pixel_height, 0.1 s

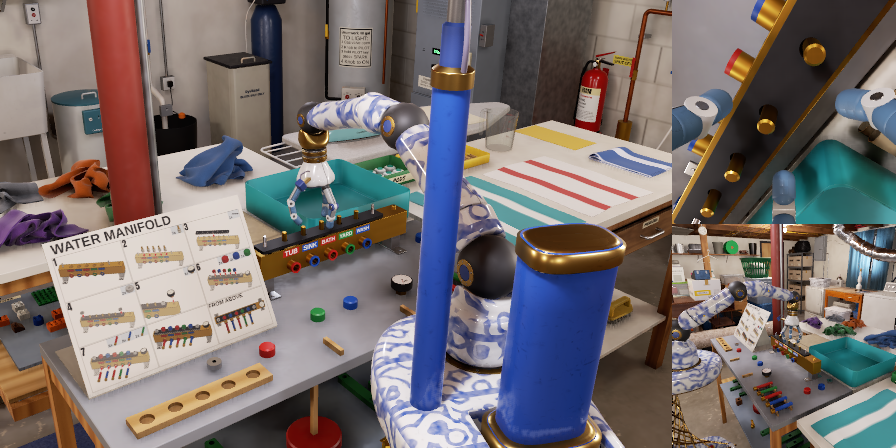R -34 713 1600, 5 100 -4, -63 7 77, 75, tips 0 -46 146, 40 23 146, -39 22 147. Base. Camera 856, 1 41 91, 100 -2 0

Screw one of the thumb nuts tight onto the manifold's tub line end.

R314211168500500500499t500501500i500500500m500500500 B500500500
